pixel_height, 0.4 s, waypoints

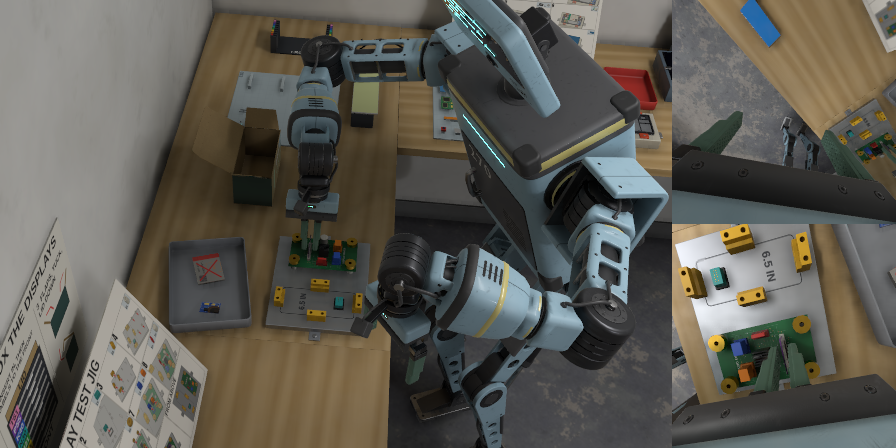R 7 1371 1296, -3 96 -26, -100 -1 7, 13. L 144 1125 831, 0 100 0, -53 0 85, 110. Base. Camera 1430, 3 71 70, 100 -5 0

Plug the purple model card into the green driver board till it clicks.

R309238074500500500501 L390349305 B500500500
